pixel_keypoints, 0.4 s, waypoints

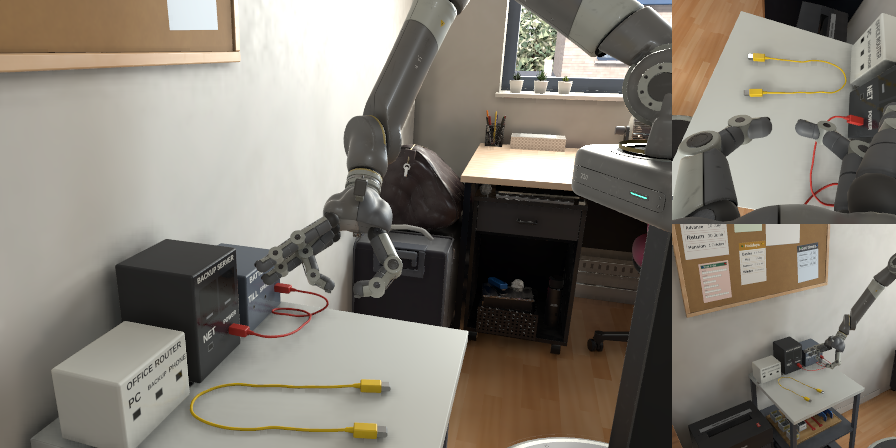R 11 104 858, -19 90 -40, -98 -15 12, 28, tips 0 -27 158, 30 125 157, 0 24 160, -30 125 157. Base. Camera 468, 1 -95 -30

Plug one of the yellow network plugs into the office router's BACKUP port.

R500507473524616484498618460t500501500i500501499m500500500r500500499 B500500500
